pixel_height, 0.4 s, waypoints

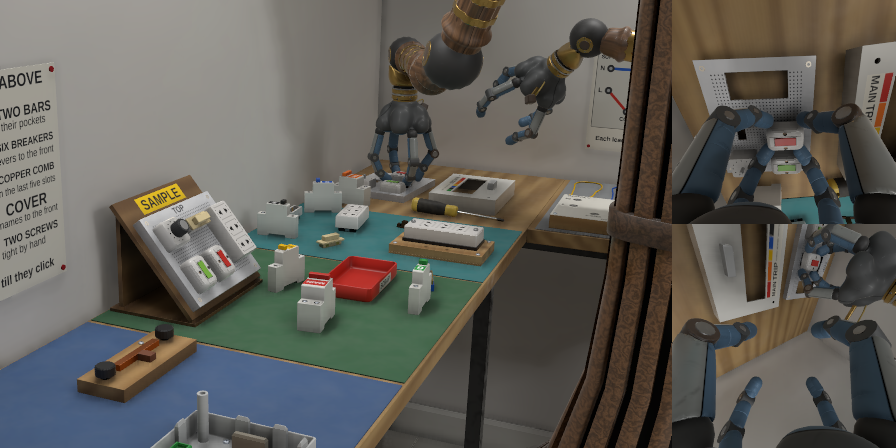R 399 341 2108, -49 69 53, -21 -69 70, 109, tips 0 -64 179, 64 0 179, 0 65 179, -64 0 179. L 168 488 2102, 1 100 1, 96 -2 28, 54, tips 0 38 177, 35 1 177, -1 -35 177, -35 -1 177. Camera 526, 1 28 96, 100 -3 0

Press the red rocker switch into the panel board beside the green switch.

R503115184500500500501t500499500i501500501m500500501r499500501 L402172044500500500485t500493497i491499497m501510496r509502497
